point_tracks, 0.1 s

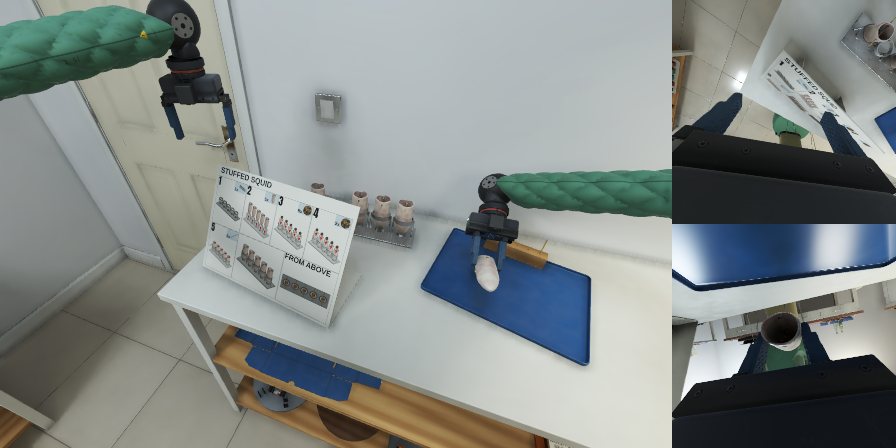R 365 96 716, -30 89 -33, 94 22 -26, 44. L -298 -208 676, 0 77 63, 100 0 0, 110. Base. Camera 641, 0 -77 -63
0: (491.3, 218.5, 0.756)
1: (471.2, 259.2, 0.724)
2: (499.6, 265.8, 0.707)
10: (188.4, 75.1, 0.600)
11: (233.2, 132.3, 0.676)
12: (176.4, 132.3, 0.676)
base: (0.000, 0.000, 0.000)

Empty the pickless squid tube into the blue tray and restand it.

0: (478.8, 201.9, 0.746)
1: (458.9, 244.4, 0.726)
2: (482.6, 249.6, 0.712)
10: (188.5, 75.2, 0.600)
11: (233.3, 132.3, 0.676)
12: (176.6, 132.3, 0.676)
base: (0.000, 0.000, 0.001)
